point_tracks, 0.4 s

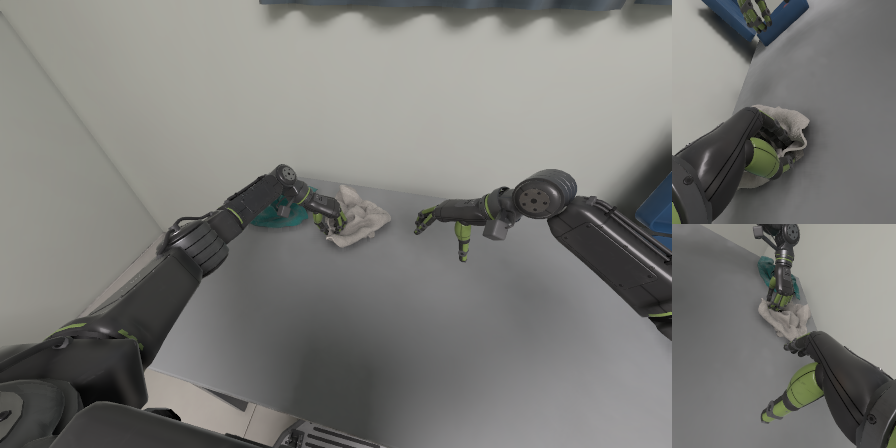R 239 42 566, -1 70 71, -68 -53 51, 96, tips 15 -12 123, 20 102 125, 4 106 125, -13 107 122, -28 105 102. L -13 22 763, 15 70 70, -99 7 14, 14, tips 15 -32 124, 21 -60 125, 4 -64 125, -13 -58 122, -28 -60 109. Base. Head 13 45. Camera 1339, 0 -70 -71
0: (457.3, 201.4, 0.480)
1: (462.1, 256.2, 0.536)
2: (417.1, 227.7, 0.595)
3: (0.015, -0.012, 0.123)
4: (0.020, 0.102, 0.125)
5: (0.004, 0.106, 0.125)
6: (-0.013, 0.107, 0.122)
7: (-0.028, 0.105, 0.102)
10: (323.7, 200.7, 0.680)
11: (325.3, 230.5, 0.766)
12: (336.1, 229.8, 0.761)
13: (0.015, -0.032, 0.124)
14: (0.021, -0.060, 0.125)
15: (0.004, -0.064, 0.125)
16: (-0.013, -0.058, 0.122)
17: (-0.028, -0.060, 0.109)
base: (0.000, 0.000, 0.000)
head: (0.218, 0.788)

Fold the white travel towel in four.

0: (457.1, 201.4, 0.480)
1: (461.9, 256.2, 0.536)
2: (417.0, 227.7, 0.595)
4: (0.021, 0.106, 0.124)
10: (324.0, 202.2, 0.683)
11: (325.3, 231.7, 0.769)
12: (336.5, 231.0, 0.764)
14: (0.021, -0.059, 0.125)
15: (0.004, -0.064, 0.124)
16: (-0.013, -0.057, 0.122)
17: (-0.027, -0.059, 0.109)
head: (0.215, 0.788)
